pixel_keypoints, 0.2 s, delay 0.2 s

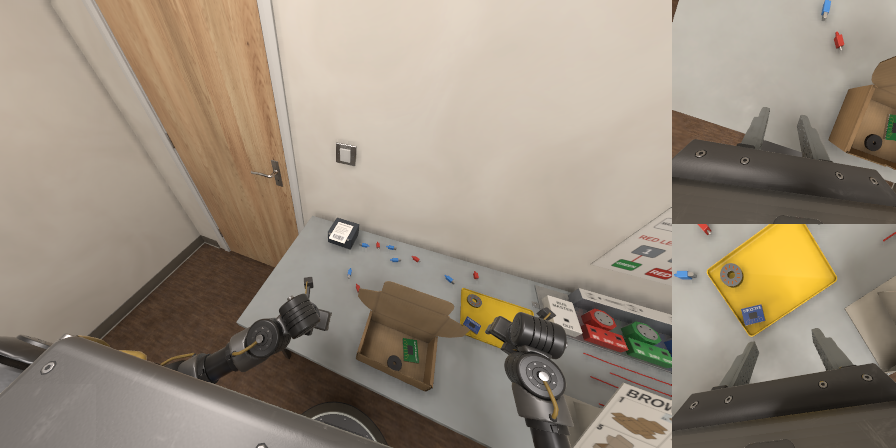R 489 338 648, 30 49 82, 72 45 -53, 75. L -63 287 693, 9 39 92, 97 18 -17, 40. Base. Camera 1642, 0 -70 -71

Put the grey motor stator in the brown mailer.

R659605683636604652665635655 L471636501 B500500500
